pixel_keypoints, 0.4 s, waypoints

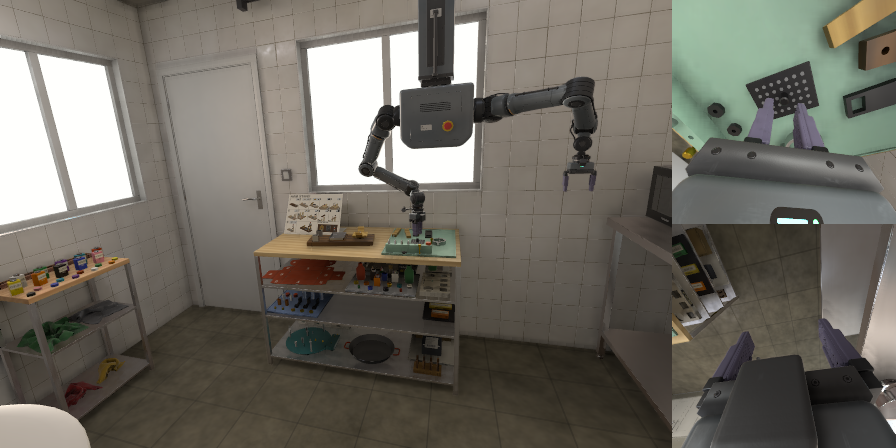R 1142 -167 1610, 7 97 25, 94 2 -33, 94. L 480 51 2012, 6 97 25, 75 -21 63, 30. Base. Camera 655, -7 -97 -25

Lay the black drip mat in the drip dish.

R742408500 L580492505582520505577523505 B500500500
